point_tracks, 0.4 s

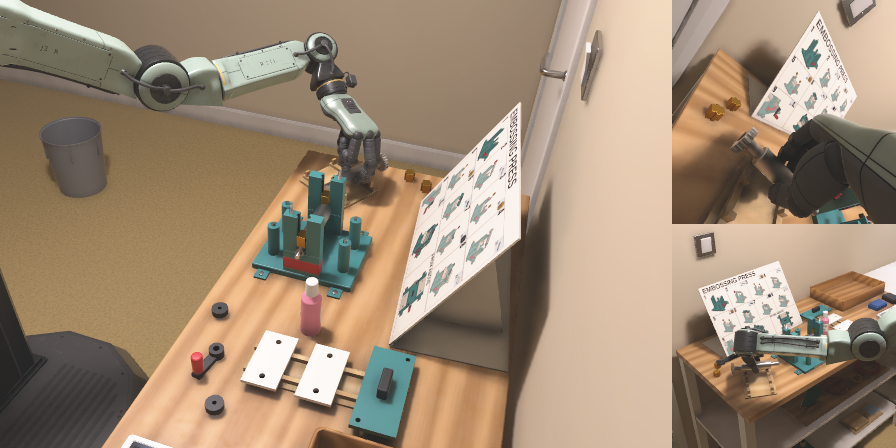R 39 -108 1320, -9 93 36, 68 32 -65, 22, tips 20 35 149, 30 76 150, 8 77 150, -14 50 71. Camera 774, 5 -79 -61
0: (359.4, 116.2, 1.277)
1: (346.4, 169.5, 1.333)
2: (360.5, 174.8, 1.306)
3: (0.020, 0.035, 0.149)
4: (0.030, 0.076, 0.150)
5: (0.008, 0.077, 0.150)
6: (-0.014, 0.050, 0.071)

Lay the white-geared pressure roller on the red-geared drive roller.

0: (353.0, 86.9, 1.230)
1: (349.6, 144.8, 1.284)
2: (359.2, 147.0, 1.265)
3: (0.024, 0.071, 0.134)
4: (0.028, 0.059, 0.144)
5: (0.007, 0.060, 0.142)
6: (-0.014, 0.050, 0.069)
